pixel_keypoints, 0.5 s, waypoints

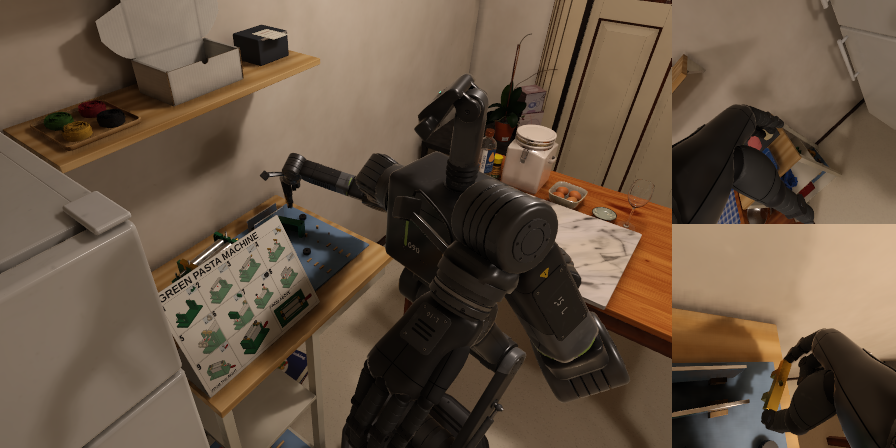R -178 -94 1814, 2 79 61, -29 -58 76, 41, tips 15 9 124, 15 86 125, 6 44 65, -9 40 58, -21 40 52. L 65 190 519, 2 80 61, 77 -40 50, 96, tips 15 12 123, 21 -106 124, 4 -106 125, -13 -107 122, -28 -104 102. Base. Camera 1090, -2 -79 -61

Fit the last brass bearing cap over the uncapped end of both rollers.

R449417496452463499450454493t501524497i502476497m500501497r499501499l500501498 L567652500 B500500500
